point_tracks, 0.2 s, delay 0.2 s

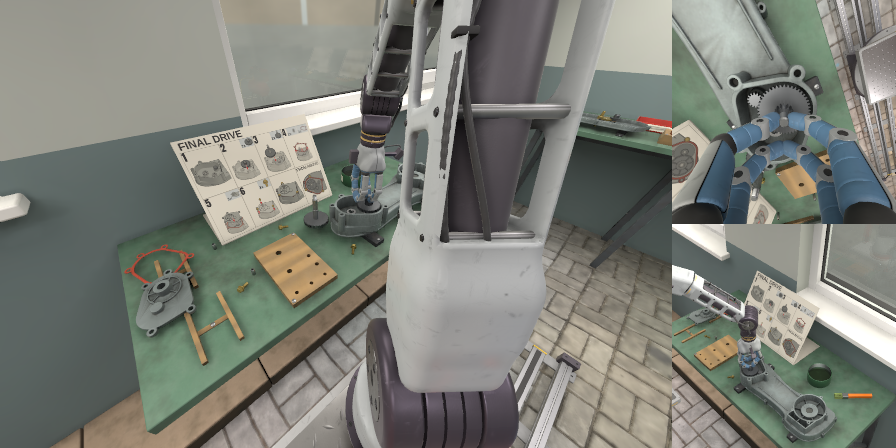R 77 -78 649, -6 78 63, 25 62 -74, 5, tips 19 -10 145, 18 11 145, -18 3 146, -18 -6 145. Base. Head -39 40. Camera 490, 0 -77 -64
0: (369.1, 154.4, 0.574)
1: (361.0, 193.1, 0.658)
2: (363.9, 197.8, 0.640)
3: (0.019, -0.010, 0.145)
4: (0.018, 0.011, 0.145)
5: (-0.018, 0.003, 0.146)
6: (-0.018, -0.006, 0.145)
base: (0.000, 0.000, 0.000)
head: (-0.685, 0.699)

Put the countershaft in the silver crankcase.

0: (368.8, 156.6, 0.577)
1: (361.1, 195.3, 0.660)
2: (363.5, 199.1, 0.645)
3: (0.019, 0.019, 0.127)
4: (0.018, -0.029, 0.116)
5: (-0.018, -0.037, 0.112)
6: (-0.018, 0.034, 0.114)
